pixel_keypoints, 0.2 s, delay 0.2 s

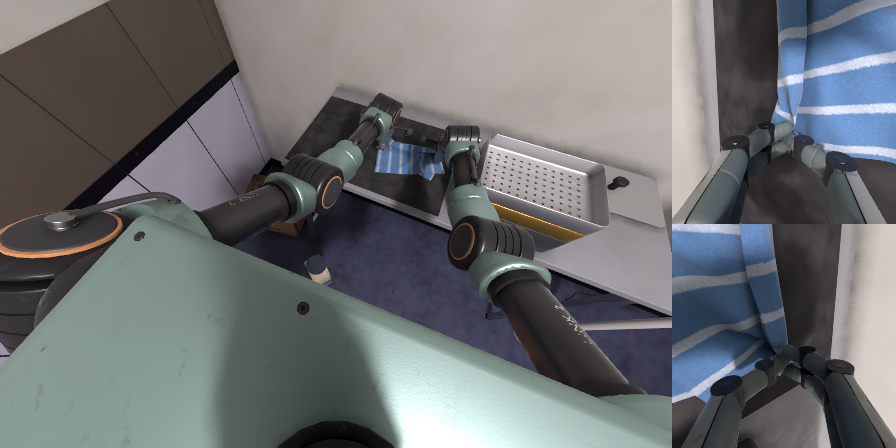R 363 -257 791, 21 -19 96, 30 -92 -25, 0, tips 0 -6 145, 12 5 146, -12 7 146. L 180 -308 815, 22 -6 97, -29 95 12, 0, tips 0 7 146, 12 0 146, -12 -3 146. Base. Camera 1426, 0 -45 -89

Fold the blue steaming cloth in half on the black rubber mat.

R609387514599396511601387510t500526483i500480489m500478489 L547359511547378509549370508t500470481i500520488m500520488 B500500500
